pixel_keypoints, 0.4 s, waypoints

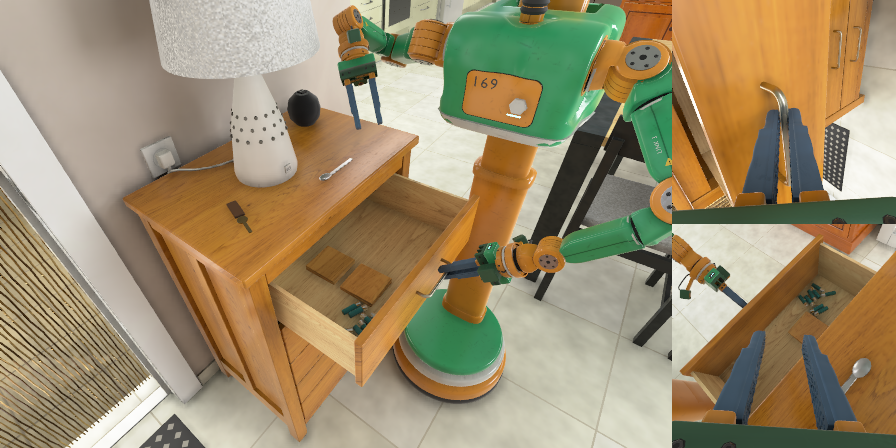R 71 -227 804, 20 98 -5, -97 20 16, 36. L 254 111 841, -63 24 74, 55 81 20, 8. Camera 736, -5 -75 -66

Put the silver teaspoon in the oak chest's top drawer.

R519309558535382563514386561 L657559499610576498605566500
